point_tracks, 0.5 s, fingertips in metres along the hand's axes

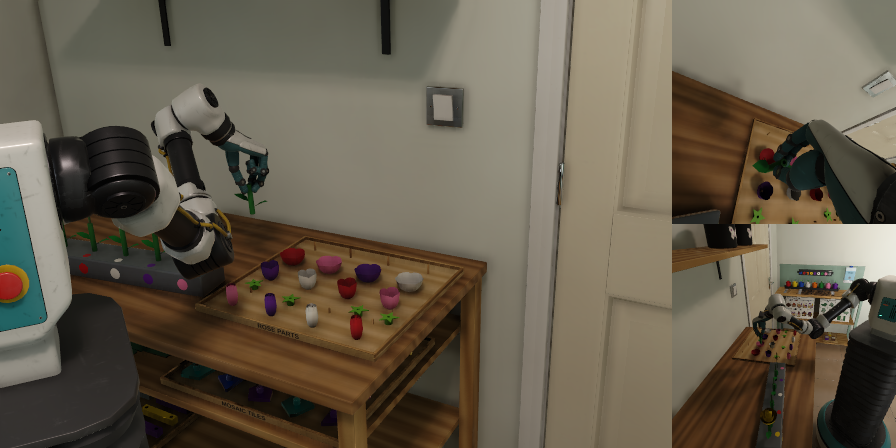R -189 -81 1557, 5 93 37, 79 -27 56, 4, tips 15 38 125, 24 56 126, 7 57 125, -10 41 61, -22 40 55. Base. Camera 693, -5 -93 -37
0: (241.7, 131.0, 1.514)
1: (242.6, 186.7, 1.551)
2: (252.0, 184.1, 1.564)
3 thumb: (0.015, 0.038, 0.125)
4 index: (0.024, 0.056, 0.126)
5 middle: (0.007, 0.057, 0.125)
6 ring: (-0.010, 0.041, 0.061)
7 little: (-0.022, 0.040, 0.055)
base: (0.000, 0.000, 0.000)

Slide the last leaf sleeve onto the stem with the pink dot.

0: (185.0, 120.4, 1.526)
1: (188.3, 175.9, 1.563)
2: (196.1, 173.6, 1.576)
3 thumb: (0.015, 0.043, 0.123)
4 index: (0.023, 0.053, 0.125)
5 middle: (0.007, 0.054, 0.124)
7 little: (-0.021, 0.040, 0.055)
